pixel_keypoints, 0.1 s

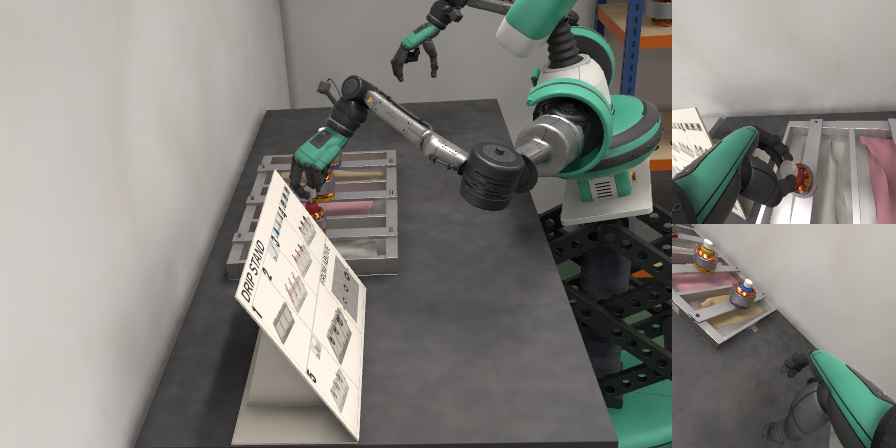R 216 -399 2149, 7 88 47, -99 11 -6, 74, tips 15 2 125, 24 91 126, 7 91 125, -10 40 66, -21 39 59. L -51 -71 1635, -2 81 59, 82 -32 47, 16, tips 16 -32 123, 24 -64 125, 6 -63 125, -11 -43 56, -22 -42 51. Base. Camera 845, -7 -88 -46

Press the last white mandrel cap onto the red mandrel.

R578209500597274500561279500t500500500i500500500m500499500r500500500l500500500 L476371500478444498471449502t502483494i498512496m500506498r500500500l500500500 B500500500
